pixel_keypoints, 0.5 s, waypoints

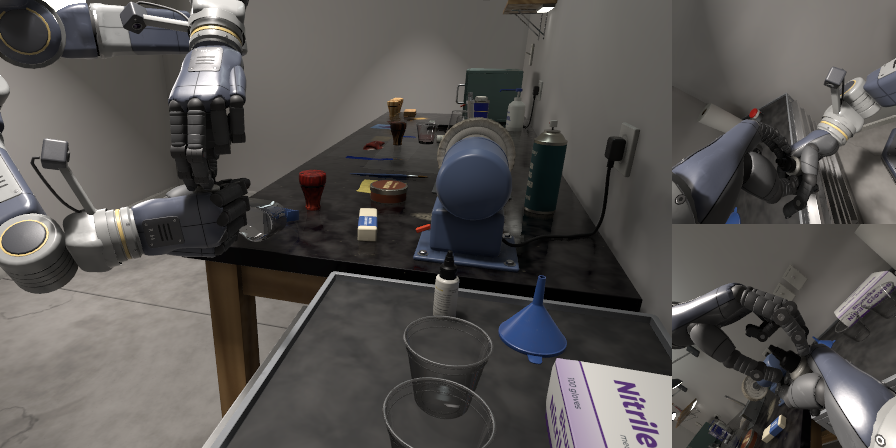R -121 -47 592, 50 -38 78, 86 11 -50, 0, tips 21 55 116, 20 40 74, 5 36 71, -10 32 67, -19 27 79. L -151 -60 529, 2 93 36, 0 -36 93, 33, tips 15 -23 124, 24 -71 126, 7 -70 126, -10 -40 66, -21 -39 60. Camera 342, 0 -94 -35

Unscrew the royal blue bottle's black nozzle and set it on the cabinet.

R334497499t500505497i500498496m500501496r499502498l501500500 L353255497386415480349427516t500500500i500500500m500500500r500499500l500500500
